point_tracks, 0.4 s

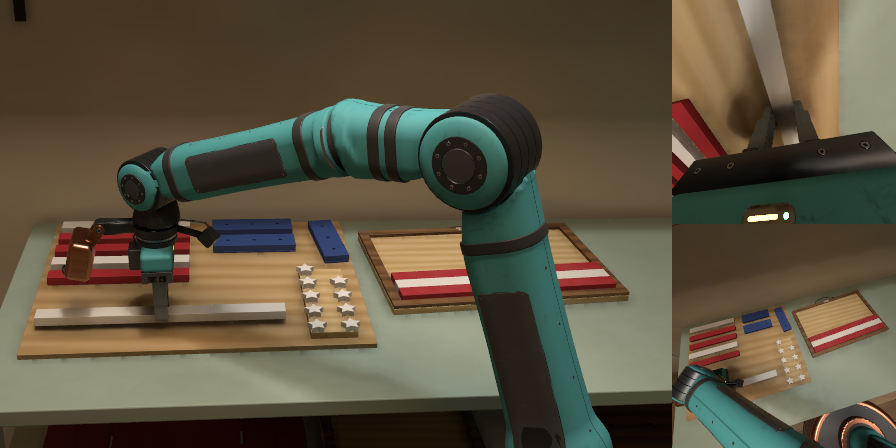R -282 134 1517, -2 90 43, 13 43 -89, 27. Camera 823, 5 -90 -43
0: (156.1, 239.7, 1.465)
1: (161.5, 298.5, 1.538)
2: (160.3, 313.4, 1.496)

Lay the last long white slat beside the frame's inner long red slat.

0: (197.5, 198.9, 1.464)
1: (201.0, 261.2, 1.533)
2: (201.0, 272.5, 1.498)
